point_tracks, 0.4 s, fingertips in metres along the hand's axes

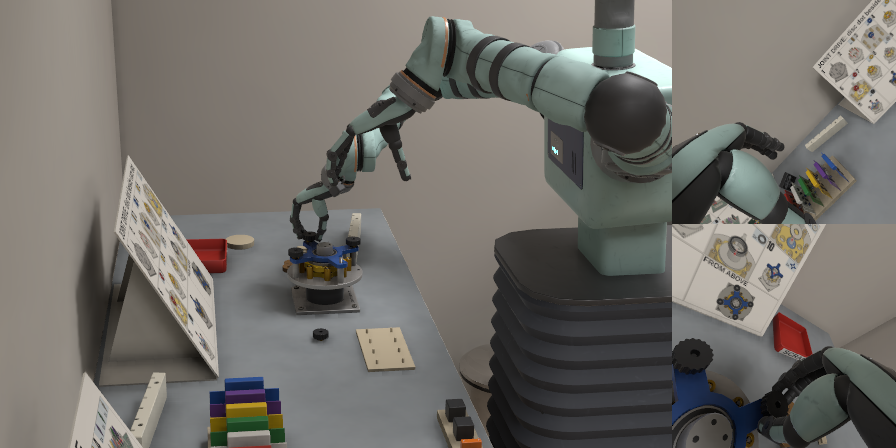R -50 19 2141, 0 94 34, -87 -17 47, 24, tips 13 20 104, 18 57 106, 3 56 105. L 46 -67 1530, -1 94 34, 99 -3 11, 81, tips 13 10 103, 18 -89 104, 3 -90 105. Base. Camera 859, 0 -94 -34
0: (308.5, 173.1, 2.100)
1: (318.7, 235.1, 2.130)
2: (298.9, 231.0, 2.151)
3 thumb: (0.013, 0.020, 0.104)
4 index: (0.018, 0.057, 0.106)
5 middle: (0.003, 0.056, 0.105)
10: (370.1, 87.9, 1.490)
11: (405.0, 173.1, 1.536)
12: (332.1, 175.2, 1.525)
13 thumb: (0.013, 0.010, 0.103)
14 index: (0.018, -0.089, 0.104)
15 middle: (0.003, -0.090, 0.105)
base: (0.000, 0.000, 0.000)

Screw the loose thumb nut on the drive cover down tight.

0: (308.5, 173.8, 2.100)
1: (323.0, 232.6, 2.146)
2: (295.6, 234.7, 2.137)
3 thumb: (0.012, 0.015, 0.104)
4 index: (0.018, 0.062, 0.106)
5 middle: (0.003, 0.061, 0.105)
10: (370.5, 87.6, 1.490)
11: (405.4, 172.7, 1.536)
12: (332.5, 174.8, 1.526)
